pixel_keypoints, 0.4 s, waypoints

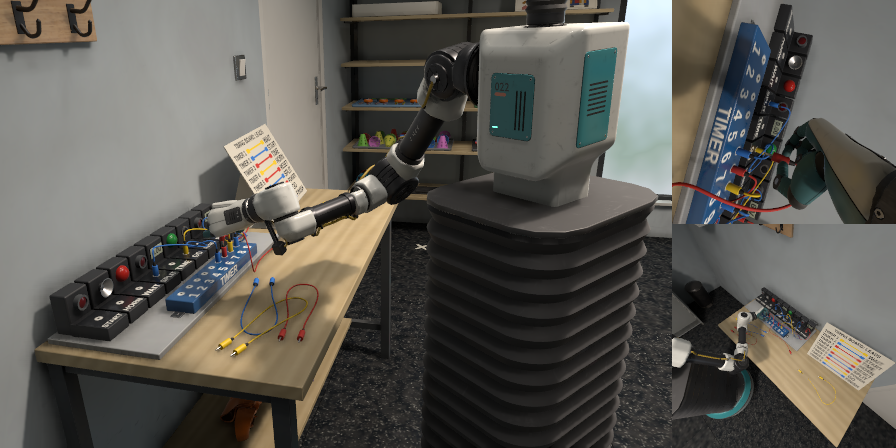R -283 21 1303, -36 20 91, -90 18 -40, 1, tips 18 36 106, 19 57 107, 7 45 63, -10 43 56, -22 42 51. Base. Camera 1307, -3 -94 -34

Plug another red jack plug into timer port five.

R385509511374518506369521507t502518489i504483489m500500500r500500500l501500500 B500500500
